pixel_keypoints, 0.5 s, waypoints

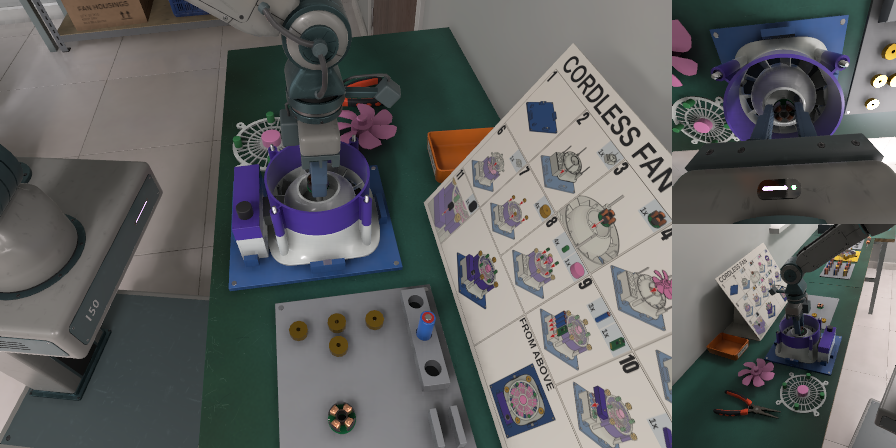R -26 -65 628, -1 63 78, 12 77 -62, 30. Camera 542, -5 -62 -78

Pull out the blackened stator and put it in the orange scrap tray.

R519243450518356445516370473
